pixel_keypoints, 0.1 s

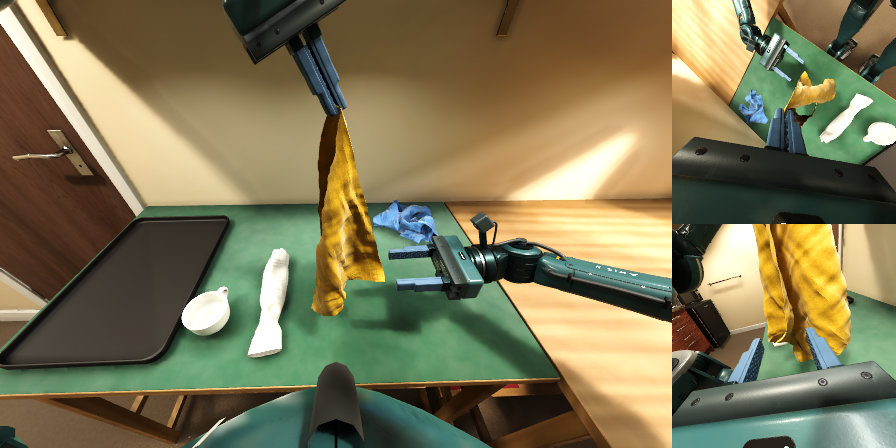R 115 81 421, -100 7 5, 0 -64 77, 60. L -4 -148 281, 46 68 58, -82 57 -1, 2. Base. Head 0 40. Camera 1310, 0 -77 -64

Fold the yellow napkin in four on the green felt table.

R620559501557590507550543496 L435135500490323500501311500
